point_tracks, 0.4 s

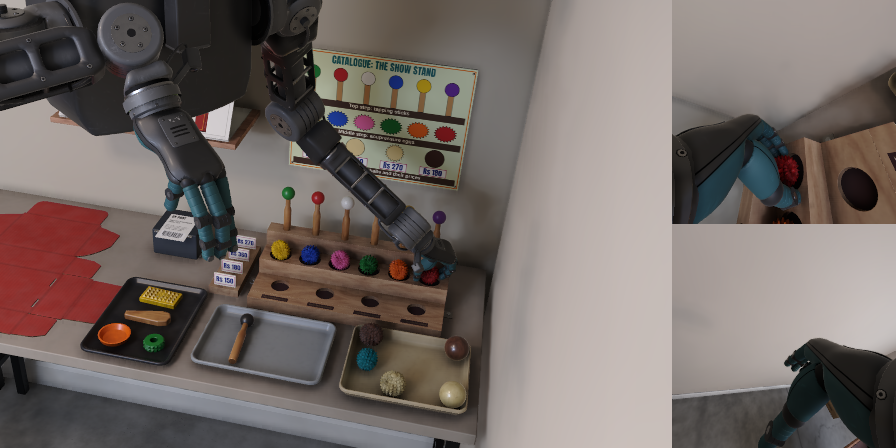R -165 -2 932, -7 85 53, 68 43 -60, 96, tips 15 -12 123, 21 106 124, 4 106 125, -13 107 122. L 229 124 1874, -18 59 79, -95 11 -29, 53, tips 14 -11 125, 20 -76 125, 4 -82 126, -10 -40 66. Base. Camera 1170, 7 -85 -53
0: (194.3, 130.5, 0.868)
1: (170.5, 201.6, 0.966)
2: (226.0, 243.0, 0.897)
3: (0.015, -0.012, 0.123)
4: (0.021, 0.106, 0.124)
5: (0.004, 0.106, 0.125)
6: (-0.013, 0.107, 0.122)
10: (444.4, 246.4, 1.779)
11: (416.3, 276.4, 1.863)
12: (443.8, 272.5, 1.884)
13: (0.014, -0.011, 0.125)
14: (0.020, -0.076, 0.125)
15: (0.004, -0.082, 0.126)
16: (-0.010, -0.040, 0.066)
base: (0.000, 0.000, 0.000)

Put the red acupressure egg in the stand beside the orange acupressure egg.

0: (194.2, 130.4, 0.868)
1: (170.3, 201.5, 0.966)
2: (225.9, 243.0, 0.897)
10: (445.6, 239.8, 1.768)
11: (416.2, 270.3, 1.852)
12: (445.8, 266.3, 1.875)
14: (0.023, -0.086, 0.126)
15: (0.004, -0.082, 0.125)
